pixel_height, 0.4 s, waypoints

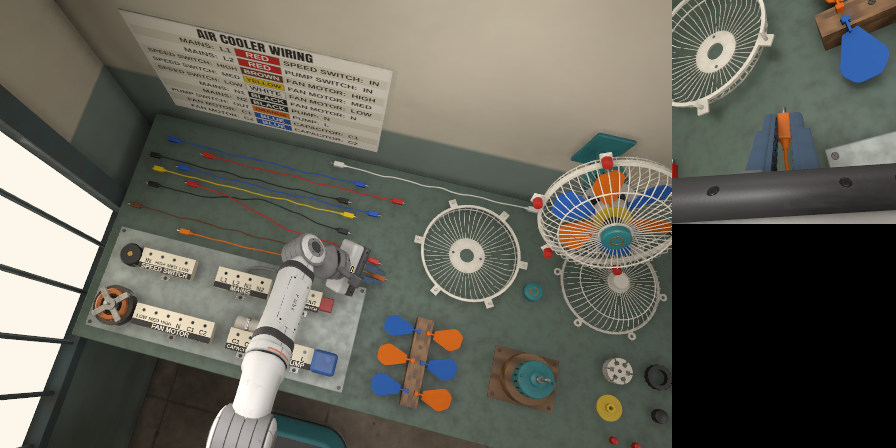R 96 1173 202, 72 69 -8, -38 28 -88, 11. Base. Camera 1255, 0 96 27, 100 0 0

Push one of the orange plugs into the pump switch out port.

R366277134545520522489 B500500500
